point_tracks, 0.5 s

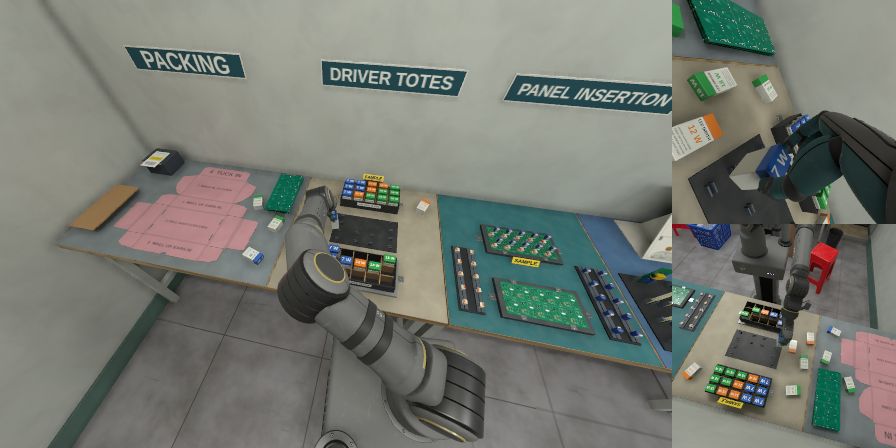R -11 -36 835, 28 58 76, -7 -78 62, 22, tips 13 14 105, 12 62 105, 6 36 59. Base. Camera 751, 0 -62 -78
0: (320.8, 189.9, 0.744)
1: (332.2, 217.5, 0.822)
2: (331.5, 208.7, 0.848)
3: (0.013, 0.014, 0.105)
4: (0.012, 0.062, 0.105)
5: (0.006, 0.036, 0.059)
base: (0.000, 0.000, 0.000)

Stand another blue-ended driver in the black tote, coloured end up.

0: (331.8, 194.0, 0.716)
1: (335.3, 224.4, 0.790)
2: (340.3, 219.6, 0.804)
3: (0.013, 0.018, 0.104)
4: (0.013, 0.059, 0.105)
